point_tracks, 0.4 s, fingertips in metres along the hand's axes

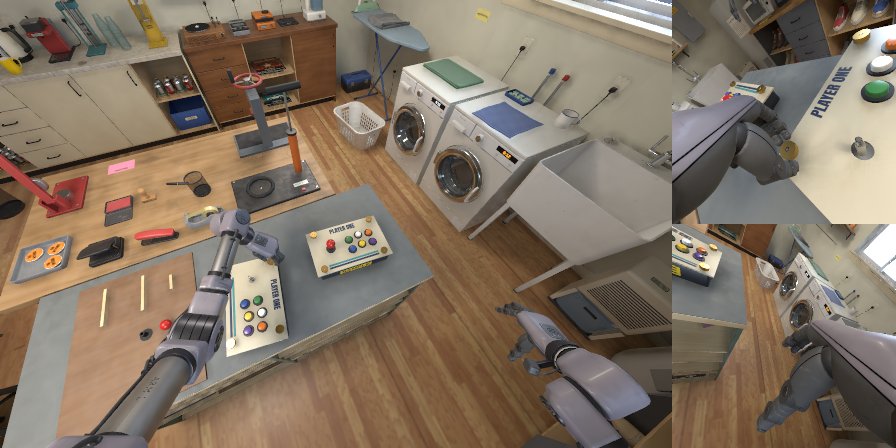R 459 290 600, 0 54 84, 20 -82 53, 96, tips 15 -12 123, 26 105 124, 5 106 125, -16 106 122, -40 102 103. L -245 136 840, -1 54 84, -98 -18 10, 32, tips 15 -23 124, 23 -71 125, 5 -70 126, -11 -40 61, -27 -39 54. Base. Head 11 57. Camera 855, 0 -54 -84
0: (541.3, 323.9, 0.499)
1: (511.3, 355.8, 0.569)
2: (502.3, 308.9, 0.630)
3 thumb: (0.015, -0.012, 0.123)
4 index: (0.026, 0.105, 0.124)
5 middle: (0.005, 0.106, 0.125)
6 ring: (-0.016, 0.106, 0.122)
7 little: (-0.040, 0.102, 0.103)
10: (261.2, 244.8, 0.739)
11: (263.2, 258.0, 0.843)
12: (276.2, 260.8, 0.838)
13 thumb: (0.015, -0.023, 0.124)
14 index: (0.023, -0.071, 0.125)
15 middle: (0.005, -0.070, 0.126)
16 ring: (-0.011, -0.040, 0.061)
17 little: (-0.027, -0.039, 0.054)
base: (0.000, 0.000, 0.000)
head: (0.200, 0.999)

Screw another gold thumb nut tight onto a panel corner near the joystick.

0: (541.6, 324.1, 0.498)
1: (511.5, 356.0, 0.569)
2: (502.5, 309.0, 0.630)
10: (260.6, 245.1, 0.738)
11: (263.3, 263.6, 0.831)
12: (275.8, 256.0, 0.847)
14 index: (0.022, -0.070, 0.125)
16 ring: (-0.011, -0.040, 0.066)
17 little: (-0.027, -0.038, 0.059)
head: (0.197, 1.000)
